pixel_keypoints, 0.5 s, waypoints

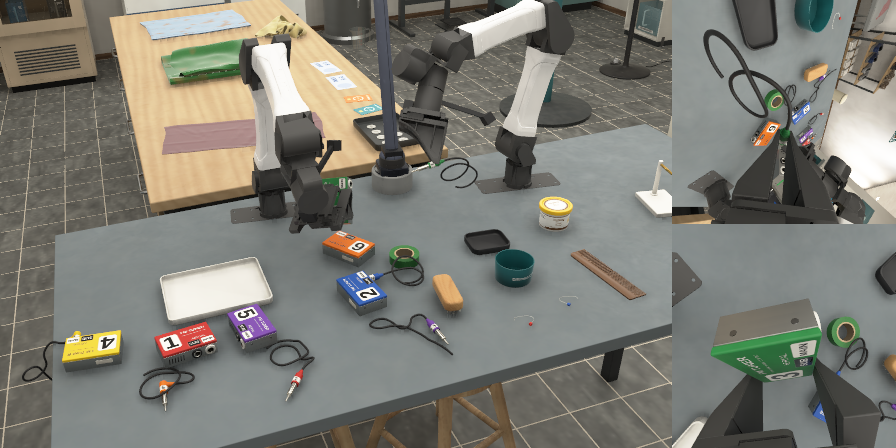R 1 -18 1471, 35 65 68, 91 -6 -41, 60. L 210 -134 1488, -23 96 -16, -11 -19 -97, 11. Camera 831, -4 -86 -51

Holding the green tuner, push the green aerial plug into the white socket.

R527421512527470518559460529 L616322501596395501598401493
